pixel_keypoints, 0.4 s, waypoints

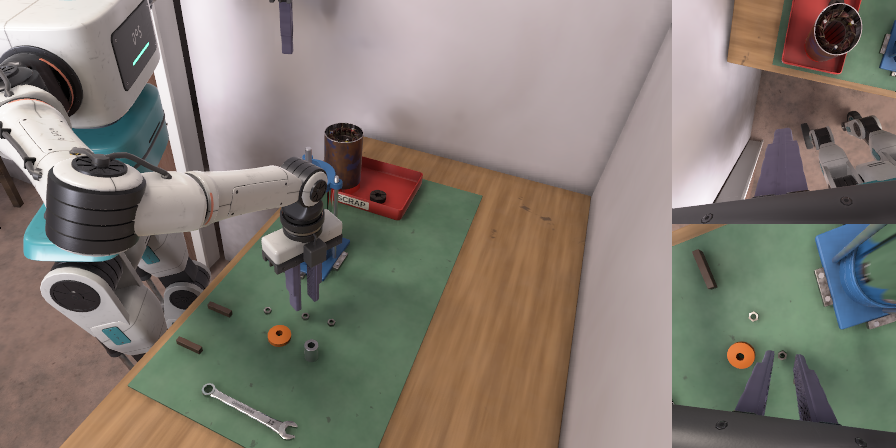R -57 134 886, -3 76 65, 80 -38 47, 27. L -114 -415 1146, -2 76 65, -9 65 -75, 0. Base. Camera 737, 2 -76 -65

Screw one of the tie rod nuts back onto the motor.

R467544502457624501478606502 L449156499 B500500500
